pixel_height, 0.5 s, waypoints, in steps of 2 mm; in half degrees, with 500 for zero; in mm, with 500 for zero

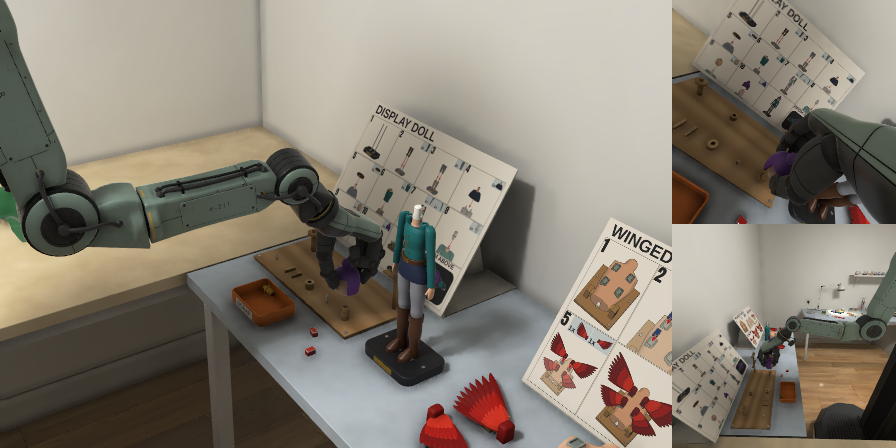R 33 751 1203, 1 100 0, 83 0 56, 35, tips 20 30 148, 30 84 150, 8 84 150, -13 49 72. Camera 1590, 1 47 88, 100 -2 0

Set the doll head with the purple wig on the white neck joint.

R354218479500500500485t501513497i500493498m500492497r500503496
